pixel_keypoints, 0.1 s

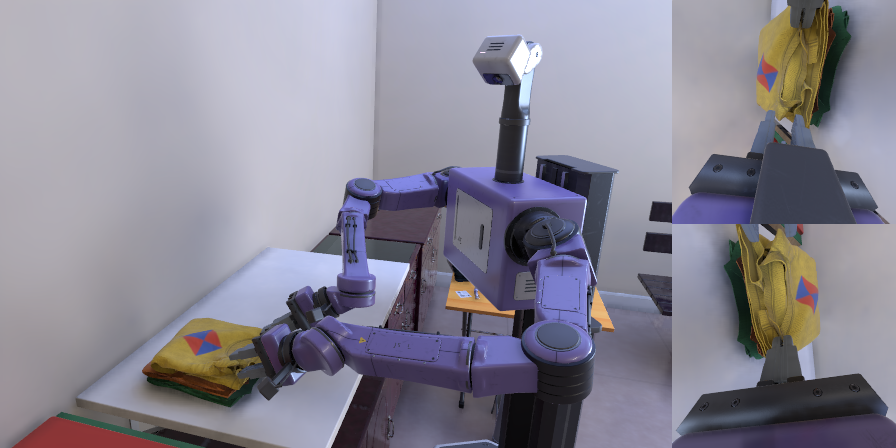R -141 228 1047, -87 46 17, -48 -86 -16, 2. L -172 256 919, -78 29 56, 40 92 7, 26. Base. Camera 610, 0 -95 -30

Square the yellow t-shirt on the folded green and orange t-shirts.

R482623500434665500431656501 L457692498415723498405690498 B500500500
